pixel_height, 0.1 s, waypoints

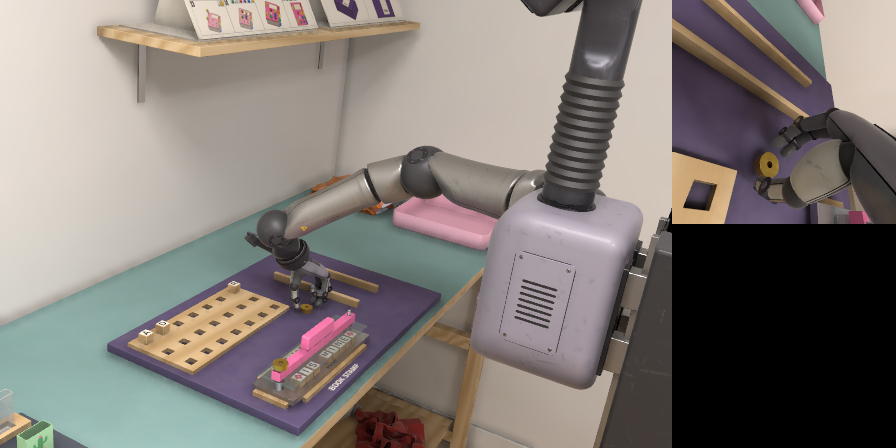R 16 684 1338, 0 100 0, 81 0 59, 32, tips 13 17 104, 20 61 105, 5 62 105, -8 34 55. Base. Camera 726, 4 36 93, 99 -11 0

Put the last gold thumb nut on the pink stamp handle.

R305306031500500500492t500507500i500494500m500494500r500500499 B500501501
